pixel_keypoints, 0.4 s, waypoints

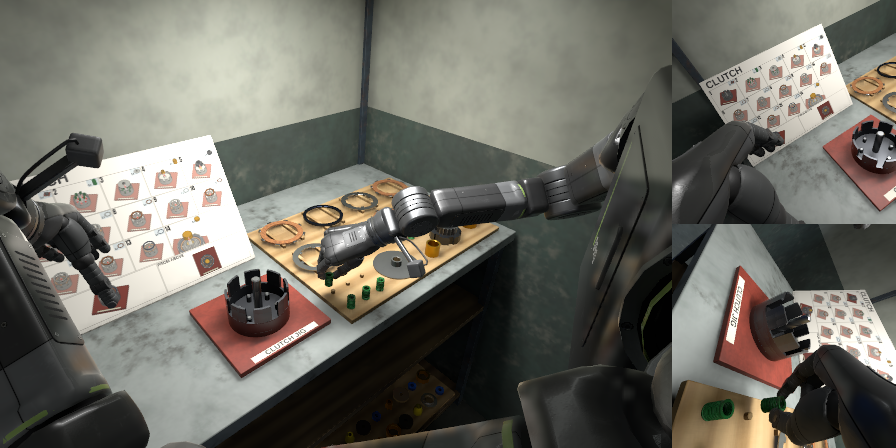R -11 103 853, -29 57 77, -93 1 -36, 2, tips 15 36 124, 15 61 125, 6 44 64, -10 41 57, -22 41 52. L -295 60 533, 27 71 64, 52 46 -72, 96, tips 15 12 123, 21 -106 124, 4 -106 125, -13 -107 122, -28 -104 102. Base. Camera 1349, 2 -85 -52

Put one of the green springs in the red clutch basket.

R493495456474550450467553448t502517494i503484495m500501498r499501499l500501499 L199463500 B500500500
